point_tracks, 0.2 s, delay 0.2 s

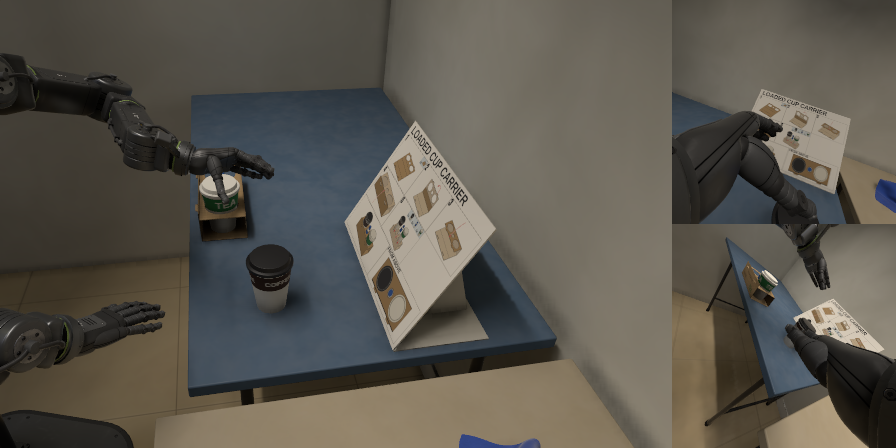R -342 199 867, 7 70 71, 53 -63 57, 25, tips 47 87 63, 23 120 81, 4 129 85, -15 122 81, -33 101 74. L -162 -72 1036, 68 71 -17, -69 54 -49, 81, tips 13 14 101, 18 -93 103, 4 -94 103, -10 -95 100, -23 -88 86. Base. Camera 1550, 4 -82 -57
0: (83.1, 305.2, 0.783)
1: (102.1, 363.2, 0.854)
2: (124.2, 341.0, 0.880)
3: (0.047, 0.087, 0.063)
4: (0.023, 0.120, 0.081)
5: (0.004, 0.129, 0.085)
6: (-0.015, 0.122, 0.081)
7: (-0.033, 0.101, 0.074)
10: (205.5, 139.4, 1.057)
11: (225.9, 198.2, 1.011)
12: (267.6, 170.7, 1.061)
13: (0.013, 0.014, 0.101)
14: (0.018, -0.093, 0.103)
15: (0.004, -0.094, 0.103)
16: (-0.010, -0.095, 0.100)
17: (-0.023, -0.088, 0.086)
base: (0.000, 0.000, 0.000)

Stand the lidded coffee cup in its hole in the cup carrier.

0: (83.2, 305.0, 0.783)
1: (102.1, 363.2, 0.854)
2: (124.3, 340.8, 0.881)
6: (-0.016, 0.122, 0.082)
7: (-0.034, 0.103, 0.072)
10: (209.1, 188.9, 1.120)
11: (228.7, 246.3, 1.075)
12: (267.8, 218.0, 1.124)
13: (0.012, 0.031, 0.089)
14: (0.018, -0.110, 0.090)
15: (0.004, -0.111, 0.091)
16: (-0.010, -0.110, 0.088)
17: (-0.025, -0.105, 0.071)
